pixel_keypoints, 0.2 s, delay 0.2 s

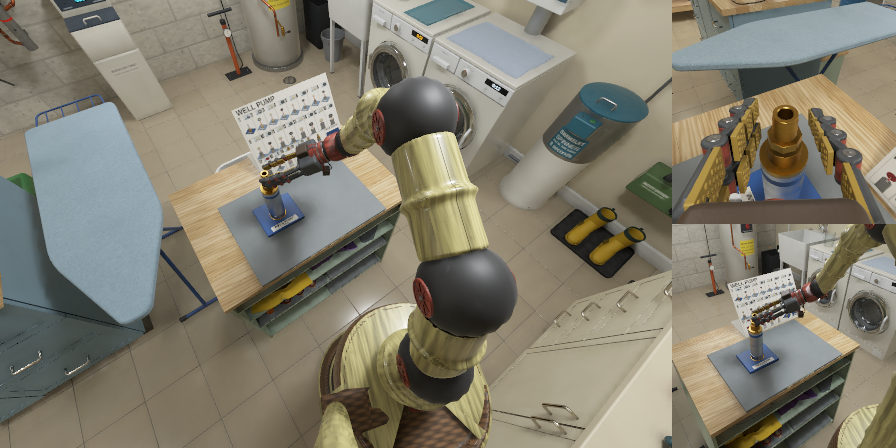R -213 -158 860, -91 27 32, -11 -89 43, 49. Camera 1732, 0 -49 -87

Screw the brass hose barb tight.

R456391459432436493430409492
